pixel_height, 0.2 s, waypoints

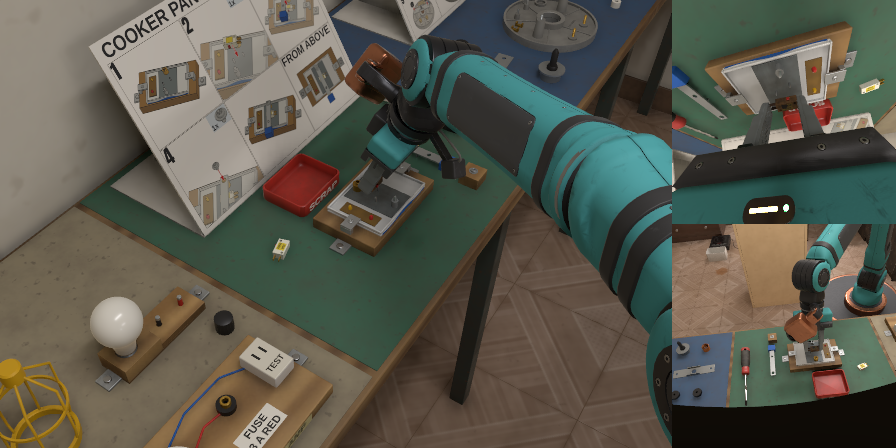R 56 725 803, -32 92 22, -57 0 -82, 36. Camera 788, 0 72 70, 100 0 0

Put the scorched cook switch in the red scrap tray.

R347161076500510500490
